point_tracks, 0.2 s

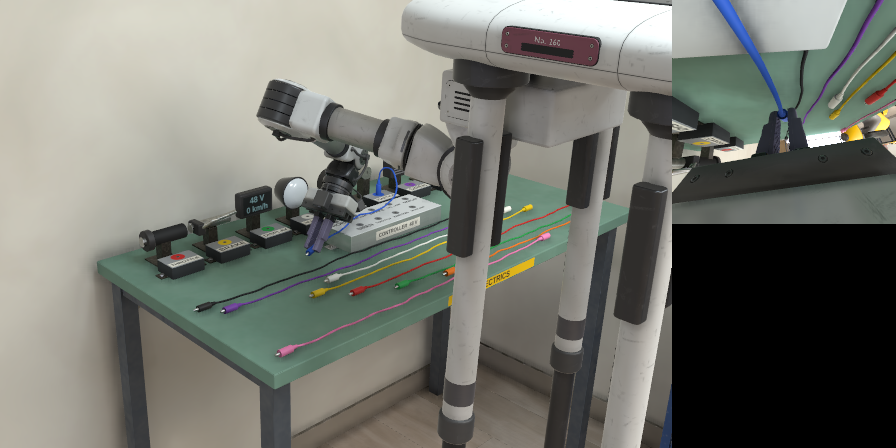R -49 46 1765, -36 91 -20, 82 21 -52, 12. Base. Camera 732, 1 -93 -37
0: (332.7, 194.3, 1.789)
1: (306.7, 242.6, 1.774)
2: (318.6, 245.9, 1.757)
base: (0.000, 0.000, 0.000)

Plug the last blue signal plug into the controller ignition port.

0: (337.8, 171.2, 1.774)
1: (314.2, 221.1, 1.767)
2: (321.6, 223.4, 1.756)
